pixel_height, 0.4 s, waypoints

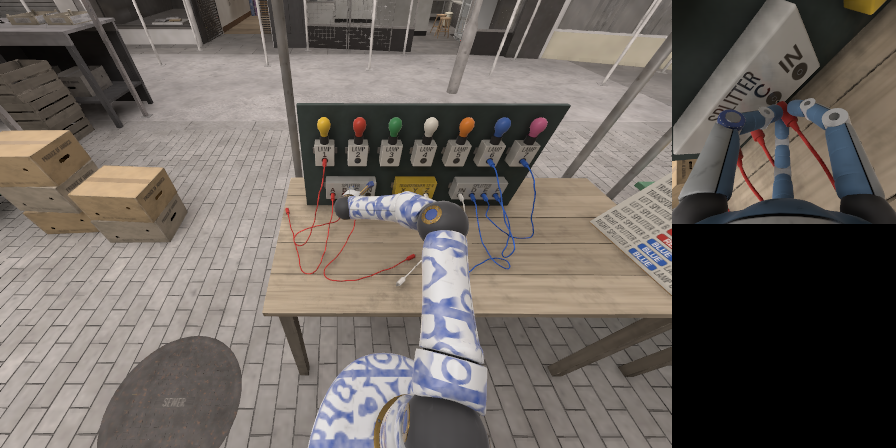R 80 667 783, 20 56 81, 26 76 -59, 10, tips 0 -10 144, 14 5 146, -13 4 146. Base. Head 0 46. Camera 774, 0 72 70, 100 0 0

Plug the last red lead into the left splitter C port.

R355198107500500500490t500501499i489497495m511497495 E499500
